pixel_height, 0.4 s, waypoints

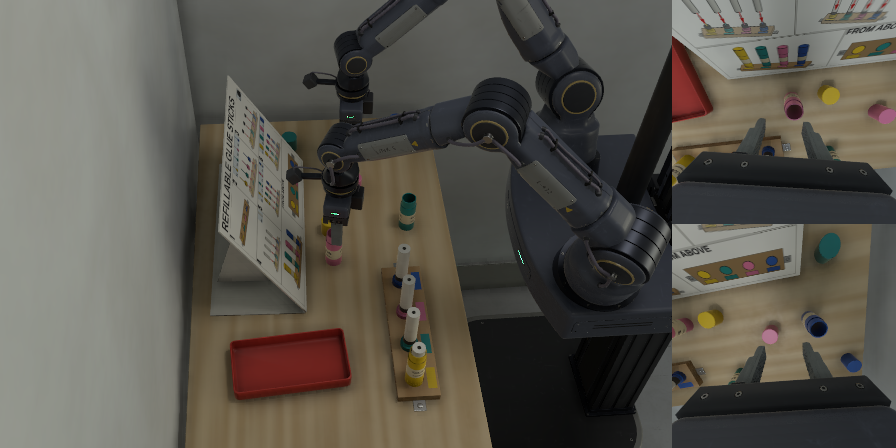R 47 1296 1337, 0 100 0, 4 0 100, 52. L 22 1303 1082, 0 100 -1, 15 0 99, 52. Base. Camera 1430, 1 77 64, 100 -1 0

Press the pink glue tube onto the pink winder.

R343120116500504500500 L333223116500500500500 B500500500
